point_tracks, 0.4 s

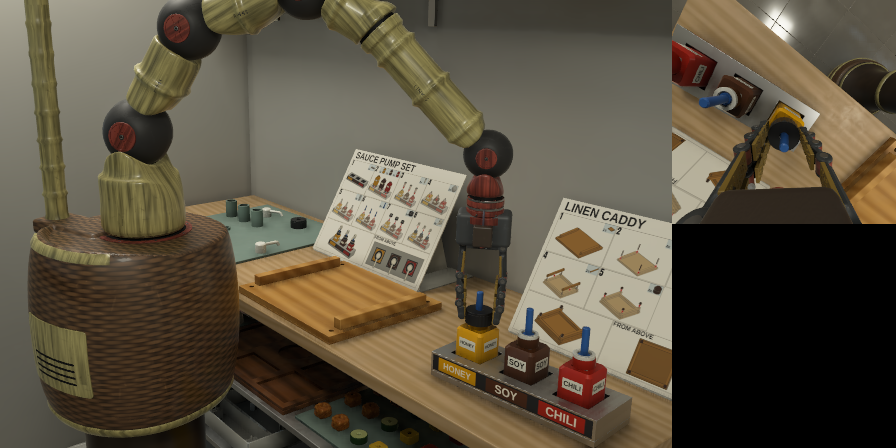R 255 149 1385, 0 96 28, -97 -7 22, 46. Base. Camera 664, 0 -96 -28
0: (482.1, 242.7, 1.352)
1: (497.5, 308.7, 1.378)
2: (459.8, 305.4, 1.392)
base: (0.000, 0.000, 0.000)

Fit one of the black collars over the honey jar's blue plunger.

0: (482.3, 243.7, 1.352)
1: (492.4, 312.7, 1.366)
2: (465.2, 303.6, 1.406)
